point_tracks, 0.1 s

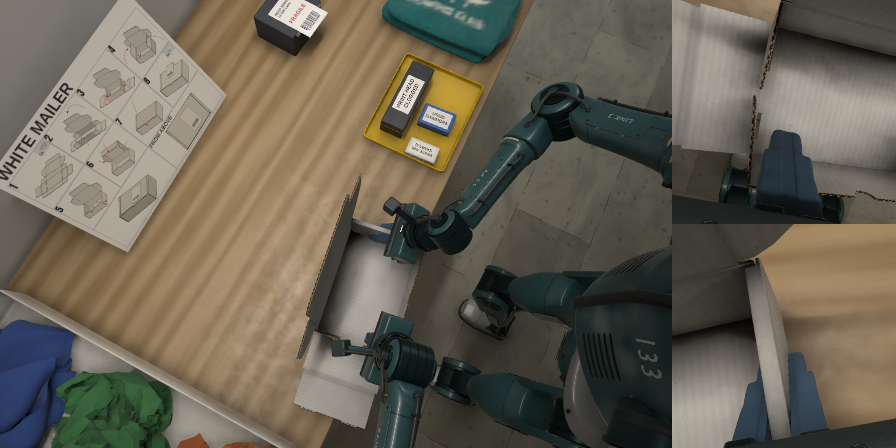R 87 21 1023, -54 3 84, 32 -92 24, 9. L 66 211 884, -17 7 98, 35 -93 13, 0. Base. Camera 1824, -1 -25 -97
0: (414.6, 232.3, 0.922)
1: (374.0, 239.3, 1.020)
2: (378.2, 226.7, 1.027)
10: (389.8, 351.0, 0.766)
11: (372.9, 333.5, 0.885)
12: (369.2, 344.0, 0.883)
base: (0.000, 0.000, 0.000)

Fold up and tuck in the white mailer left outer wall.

0: (414.1, 233.8, 0.938)
1: (374.3, 238.1, 1.036)
2: (377.2, 229.5, 1.041)
10: (388.7, 350.4, 0.768)
11: (372.3, 332.7, 0.887)
12: (368.4, 344.0, 0.884)
